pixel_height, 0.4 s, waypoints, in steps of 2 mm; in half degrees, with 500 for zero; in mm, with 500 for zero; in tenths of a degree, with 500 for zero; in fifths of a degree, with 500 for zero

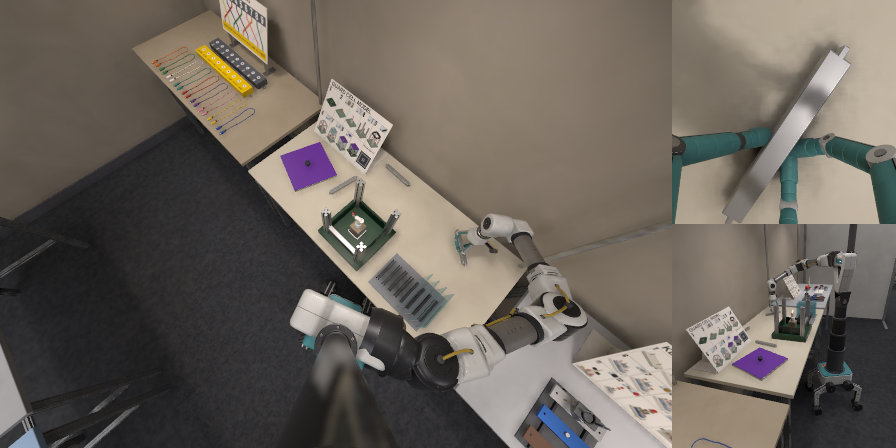R 593 1131 320, 0 100 0, -100 0 -7, 13, tips 0 -18 199, 3 9 197, -6 8 196. Base. Head 24 69. Camera 1994, -1 93 36, 100 1 0

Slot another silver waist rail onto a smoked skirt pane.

R460245438500499500487t500523492i491478493m508483495
